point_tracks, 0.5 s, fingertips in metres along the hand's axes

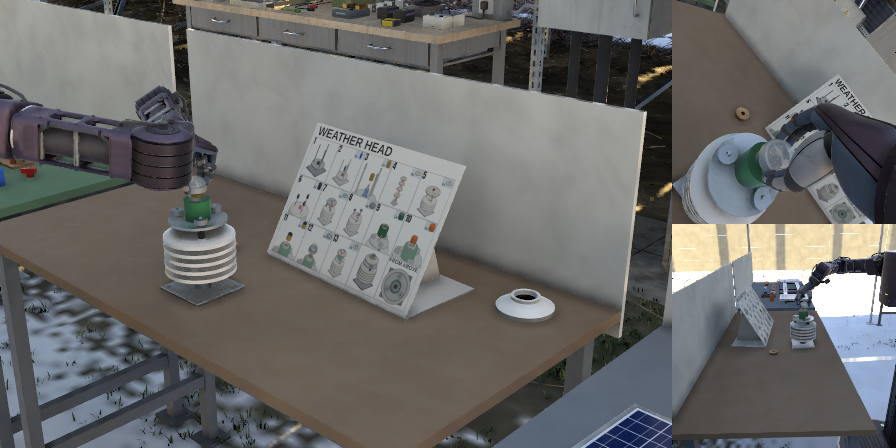R -267 -78 1771, 3 91 41, 48 -37 79, 36, tips 13 14 105, 20 62 105, 5 63 105, -9 36 47, -18 35 43. Base. Camera 791, -1 -93 -36
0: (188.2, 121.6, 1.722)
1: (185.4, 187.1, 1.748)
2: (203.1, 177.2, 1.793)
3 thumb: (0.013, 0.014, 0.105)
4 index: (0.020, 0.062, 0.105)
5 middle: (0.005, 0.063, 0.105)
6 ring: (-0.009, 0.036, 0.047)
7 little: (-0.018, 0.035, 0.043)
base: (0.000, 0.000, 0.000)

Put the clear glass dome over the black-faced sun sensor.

0: (188.6, 128.3, 1.733)
1: (188.3, 192.4, 1.762)
2: (201.4, 185.5, 1.794)
3 thumb: (0.013, 0.024, 0.103)
4 index: (0.020, 0.060, 0.105)
5 middle: (0.005, 0.057, 0.104)
6 ring: (-0.009, 0.037, 0.047)
